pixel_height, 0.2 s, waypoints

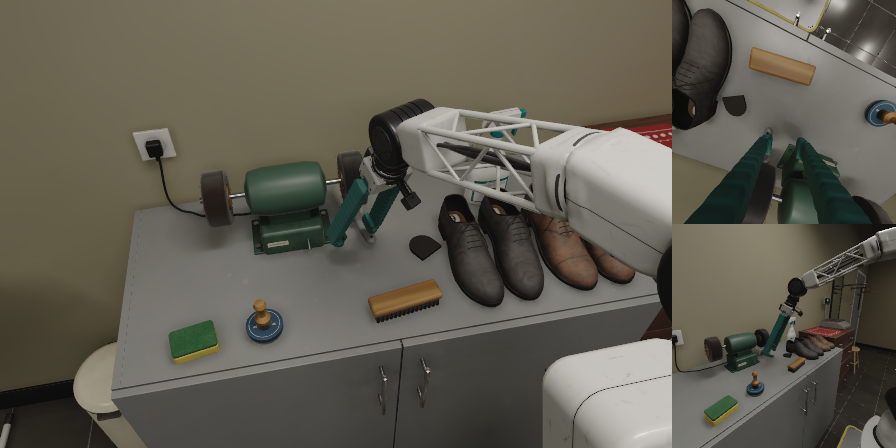R 6 869 836, -20 91 37, -89 -1 -46, 61. Camera 970, -3 71 70, 100 4 0

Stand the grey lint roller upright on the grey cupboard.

R365218103506508501500
